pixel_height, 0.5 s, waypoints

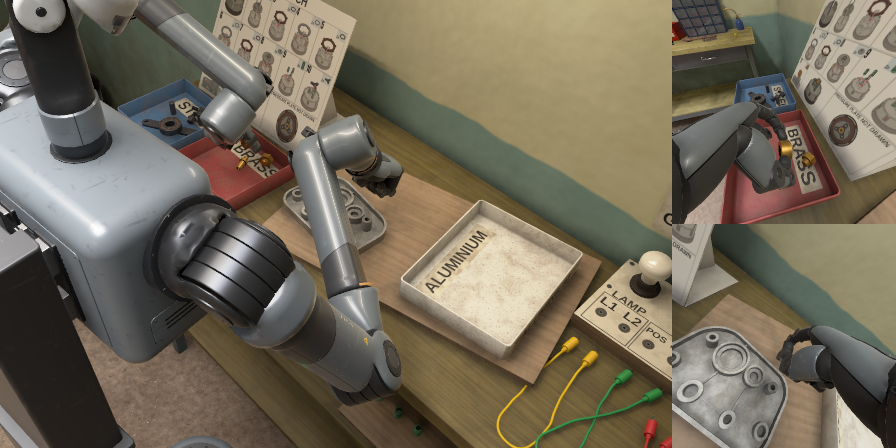R 77 881 920, -9 100 -2, 70 8 71, 0, tips 36 77 95, 30 110 120, 6 40 65, -13 37 59. L -162 877 1073, 39 87 31, 73 -9 -68, 12, tips 16 -27 108, 26 -64 110, 6 -45 63, -14 -43 56. Camera 969, 1 72 70, 100 -2 0

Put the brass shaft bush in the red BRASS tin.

R355180093494518498501t500500500i500500500m500500500r500500500 L240162025501496496488t502493497i499509495m500500500r500500500
